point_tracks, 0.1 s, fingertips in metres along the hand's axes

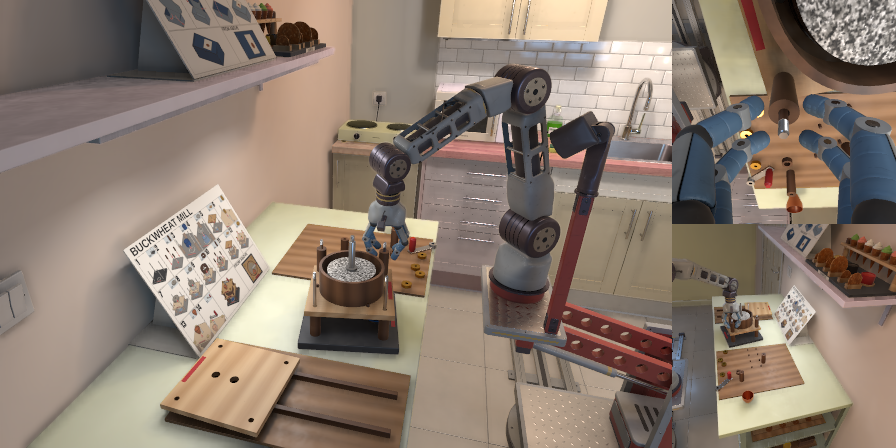R 130 67 1217, 2 84 54, -97 -12 23, 34, tips 18 -25 147, 18 25 147, -18 22 146, -18 -22 146. Base. Camera 746, 1 -90 -43
0: (386.4, 209.4, 1.152)
1: (394.7, 249.8, 1.211)
2: (374.4, 247.0, 1.224)
3 thumb: (0.018, -0.025, 0.147)
4 index: (0.018, 0.025, 0.147)
5 middle: (-0.018, 0.022, 0.146)
6 ring: (-0.018, -0.022, 0.146)
base: (0.000, 0.000, 0.000)

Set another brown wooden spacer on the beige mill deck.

0: (386.8, 203.5, 1.146)
1: (395.1, 244.4, 1.205)
2: (374.8, 241.7, 1.217)
5 middle: (-0.018, 0.024, 0.147)
6 ring: (-0.018, -0.024, 0.147)
